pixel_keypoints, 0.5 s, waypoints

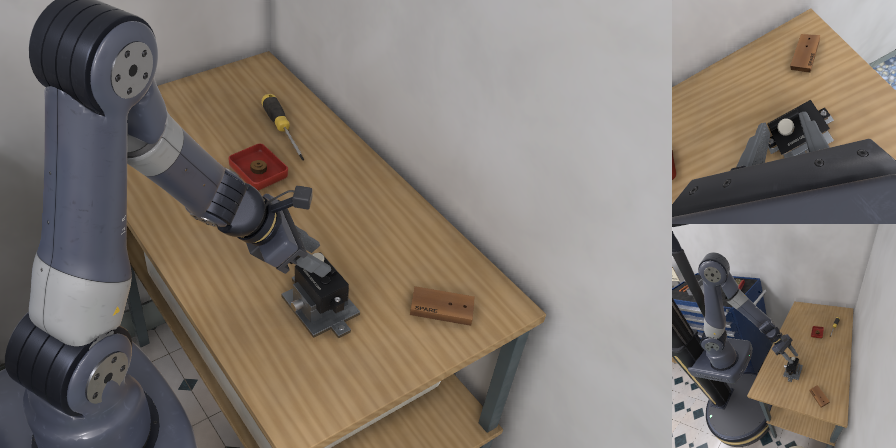R -31 51 1221, 60 40 70, 33 67 -67, 44. Base. Camera 997, 4 -71 -70

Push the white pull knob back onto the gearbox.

R409456450453474464473542442 B500500500
